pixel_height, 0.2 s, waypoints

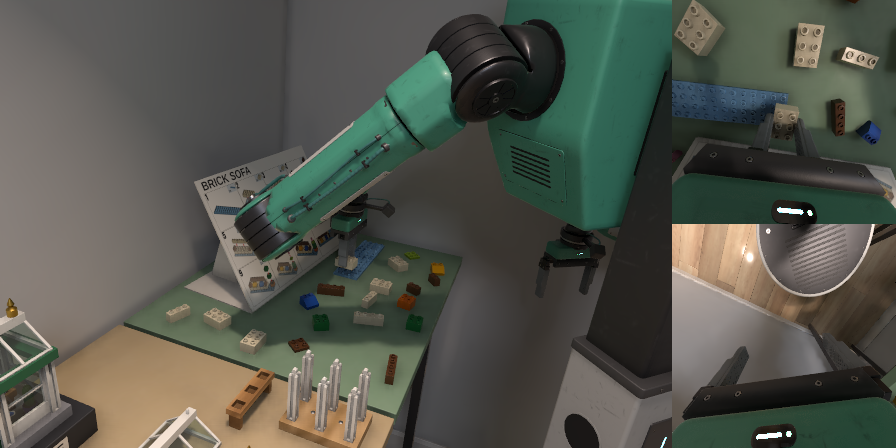R 577 567 1059, 1 100 -1, -97 1 -23, 110. L 67 557 1132, 0 100 -1, -44 0 -90, 31. Base. Camera 608, 3 38 92, 100 -7 0

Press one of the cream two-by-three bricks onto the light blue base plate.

R561289041500500500500 L346256048501494500490 B500500500
